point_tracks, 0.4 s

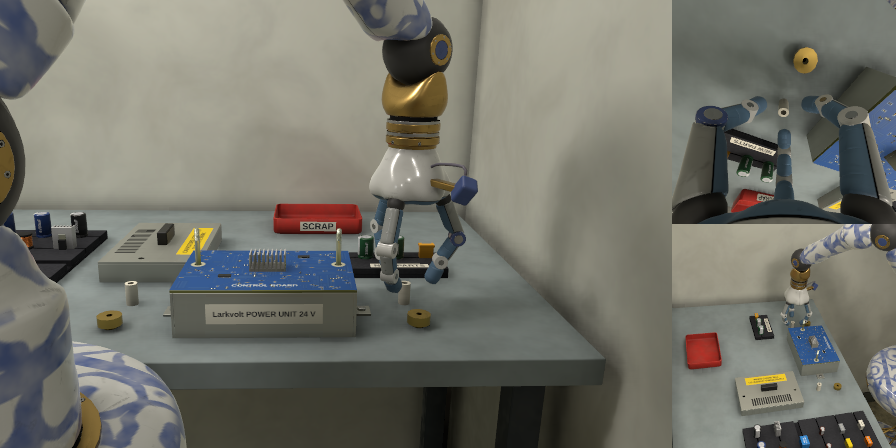R 83 56 684, -2 96 26, -100 -1 -1, 46, tips 0 -31 147, 27 16 147, -26 16 147. Base. Camera 274, 2 -96 -26
0: (409.8, 170.4, 0.653)
1: (432.4, 270.8, 0.685)
2: (376.9, 270.1, 0.684)
3: (0.000, -0.031, 0.147)
4: (0.027, 0.016, 0.147)
5: (-0.026, 0.016, 0.147)
base: (0.000, 0.000, 0.000)

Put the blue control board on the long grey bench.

0: (382.4, 101.7, 0.628)
1: (404.9, 212.9, 0.642)
2: (353.9, 204.8, 0.677)
5: (-0.027, 0.016, 0.147)
